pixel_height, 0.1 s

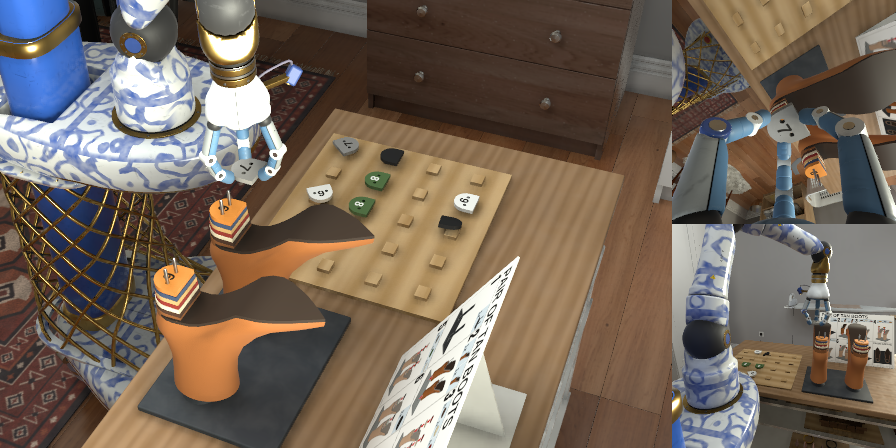R -140 806 1035, 2 100 1, 11 1 -99, 37, tips 0 -25 146, 24 14 146, -23 14 146. Base. Camera 1100, -1 66 75, 100 2 0

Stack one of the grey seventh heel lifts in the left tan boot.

R226180280500500501485t500514494i482488491m517490492
